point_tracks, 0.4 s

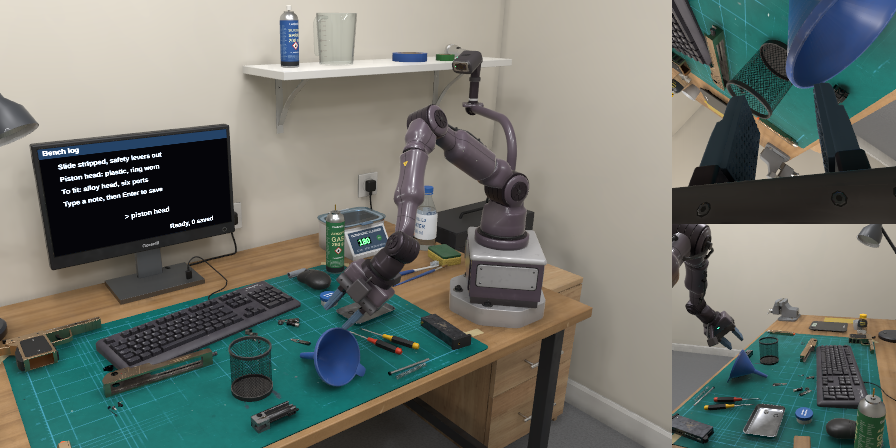R 10 173 1171, -62 71 33, 69 70 -21, 41. Camera 700, 0 -94 -33
0: (380.0, 269.4, 1.132)
1: (329.5, 300.1, 1.178)
2: (351.0, 322.9, 1.165)

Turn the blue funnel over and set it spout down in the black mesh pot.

0: (372.8, 280.1, 1.137)
1: (323.9, 311.9, 1.181)
2: (343.0, 332.0, 1.170)
